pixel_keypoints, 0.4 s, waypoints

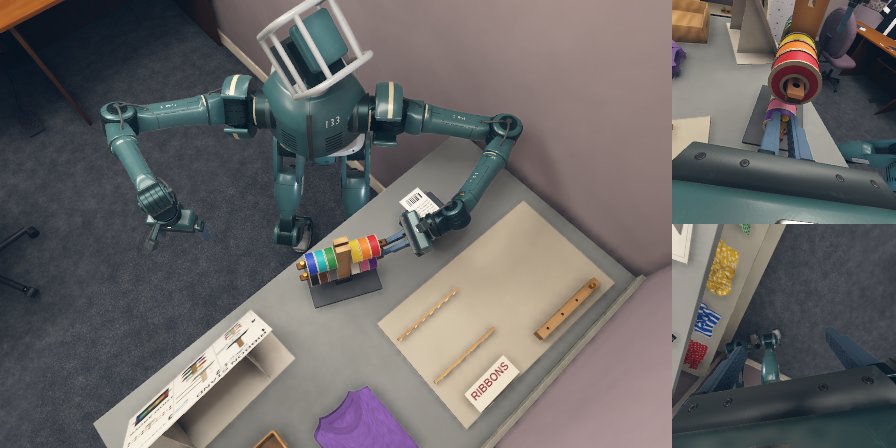R -409 30 1212, 1 41 91, -100 -6 4, 110. L 130 65 1210, -85 43 31, -29 -87 40, 11. Base. Camera 1274, -1 -41 -91

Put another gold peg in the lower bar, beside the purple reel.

R333487500 L585509500544530499547541502
